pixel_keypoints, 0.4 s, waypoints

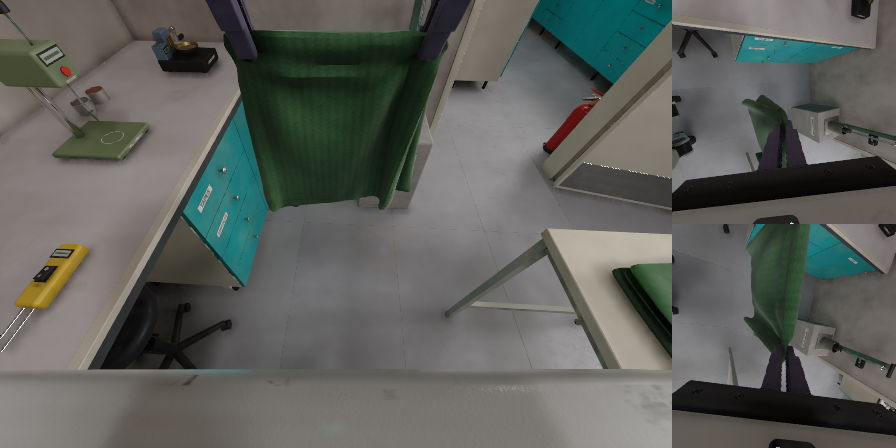R 117 -224 298, 0 12 99, 0 -99 12, 7. L -111 -224 297, 0 12 99, 0 -99 12, 7. Base. Head 0 55. Camera 1344, 0 -57 -82

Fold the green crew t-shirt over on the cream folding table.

R657087492594239496594214494 L347086492409212494408237496 B506500492 E500500
